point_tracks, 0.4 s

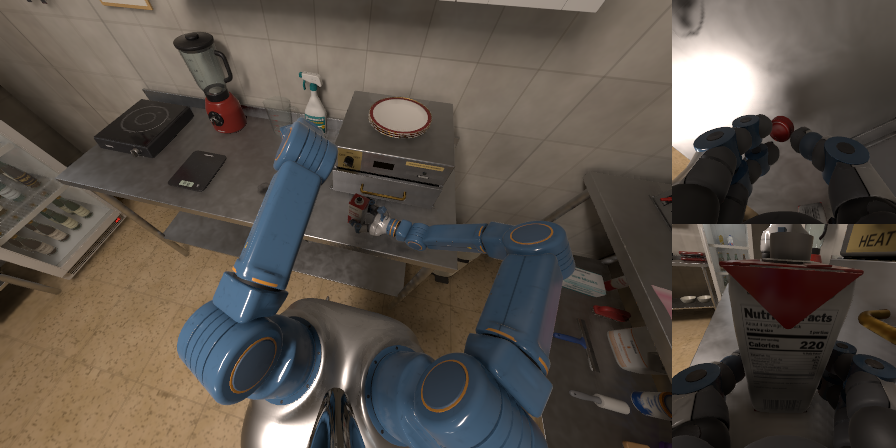R 89 -32 825, -83 -34 44, 53 -72 44, 53, tips 0 -39 116, 15 36 117, -15 37 117. L -128 -156 873, 0 52 86, 68 -63 38, 13, tips 0 18 115, 16 -20 118, -15 -16 117. Camera 730, 0 -52 -85
0: (389.8, 225.5, 0.771)
1: (354.3, 221.5, 0.808)
2: (363.9, 207.5, 0.841)
3: (0.000, -0.039, 0.116)
4: (0.015, 0.036, 0.117)
5: (-0.015, 0.037, 0.117)
10: (297.5, 159.5, 0.770)
11: (305.2, 180.6, 0.879)
12: (299.0, 185.3, 0.867)
13: (0.000, 0.018, 0.115)
14: (0.016, -0.020, 0.118)
15: (-0.015, -0.016, 0.117)

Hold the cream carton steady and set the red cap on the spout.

0: (389.9, 225.7, 0.772)
1: (355.6, 220.1, 0.813)
2: (363.0, 209.3, 0.838)
3: (0.000, -0.029, 0.113)
4: (0.015, 0.029, 0.116)
5: (-0.016, 0.030, 0.116)
10: (310.4, 153.5, 0.701)
11: (316.8, 176.4, 0.811)
12: (311.6, 181.2, 0.801)
13: (0.000, 0.017, 0.116)
14: (0.015, -0.016, 0.117)
15: (-0.015, -0.014, 0.117)
